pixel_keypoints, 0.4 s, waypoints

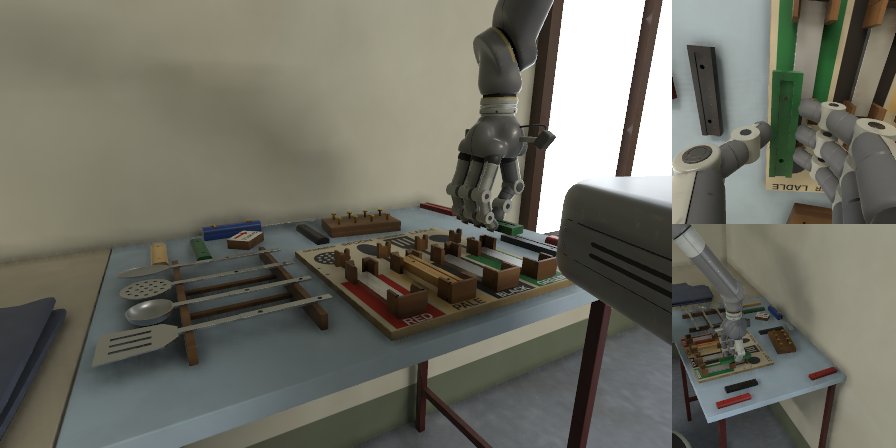R 281 -19 696, 1 96 27, -89 13 -44, 24, tips 0 -25 175, 30 23 178, 0 22 178, -30 22 178. Camera 248, -2 -97 -26

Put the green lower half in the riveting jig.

R678397399677503399664507407t500513495i500493498m500493498r500493498
